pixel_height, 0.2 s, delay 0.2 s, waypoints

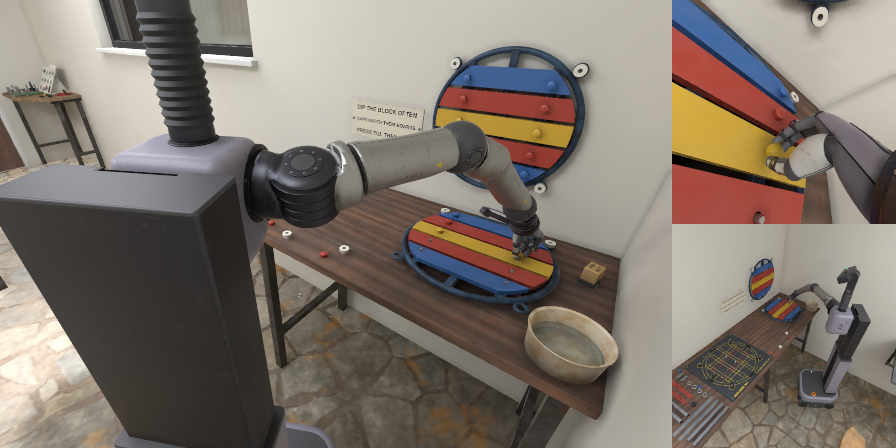R 502 533 731, 0 100 0, 88 1 48, 15, tips 12 25 104, 20 52 105, 5 52 105, -8 36 47. Base. Camera 594, 0 51 86, 100 0 0

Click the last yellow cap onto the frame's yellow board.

R521246083500499499486t502512497i499493498m500495498r500500500 B500500500
